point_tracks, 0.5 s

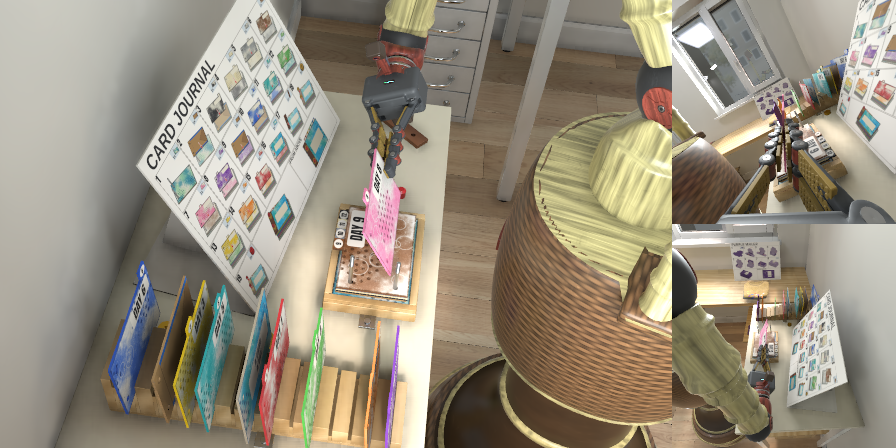R 72 -85 1323, -13 79 -60, -91 14 39, 2. Camera 1876, 5 -64 -77
0: (392.1, 106.8, 1.394)
1: (391.3, 163.8, 1.318)
2: (377.3, 166.4, 1.327)

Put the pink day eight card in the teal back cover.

0: (389.9, 96.0, 1.375)
1: (382.8, 155.2, 1.303)
2: (378.7, 162.7, 1.320)
